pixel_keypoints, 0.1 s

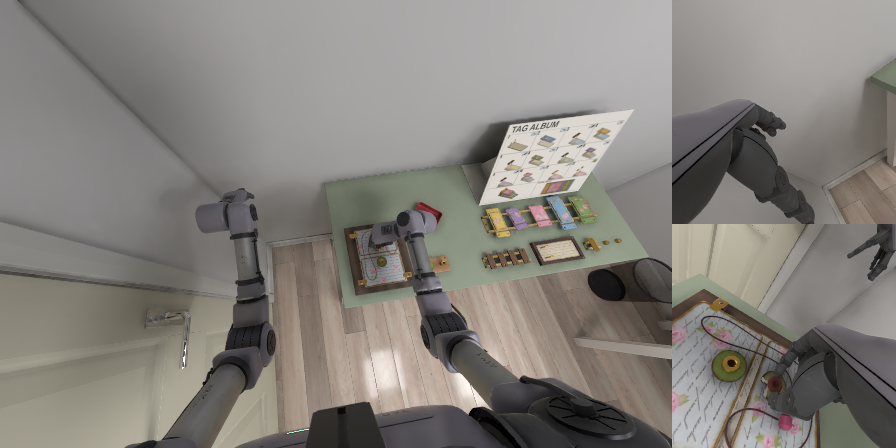R 166 81 888, 0 36 93, -100 1 0, 13, tips 15 26 125, 22 66 125, 5 43 74, -11 40 66, -27 38 60. L -301 -44 779, 0 36 93, 15 92 -36, 96, tips 15 12 123, 26 -105 124, 5 -106 125, -16 -106 122, -40 -102 103. Base. Camera 906, 0 -36 -93

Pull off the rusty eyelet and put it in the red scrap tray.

R547516506t500500500i500500500m500500501r500500500l500499500 B500500500
